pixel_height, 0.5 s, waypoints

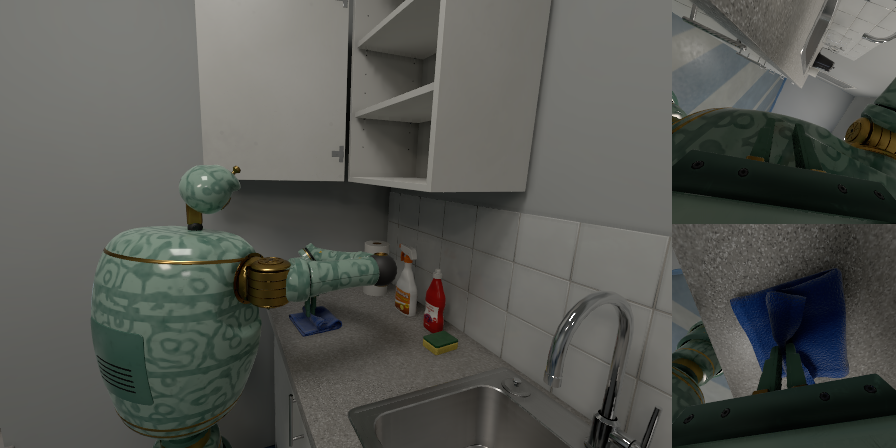R -80 513 1015, 1 100 0, 90 -1 44, 8. L -230 480 845, 43 26 -87, 29 -95 -14, 26. Camera 562, 0 18 98, 100 -2 0

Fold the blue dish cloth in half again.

R308313045501500500518 L255327082
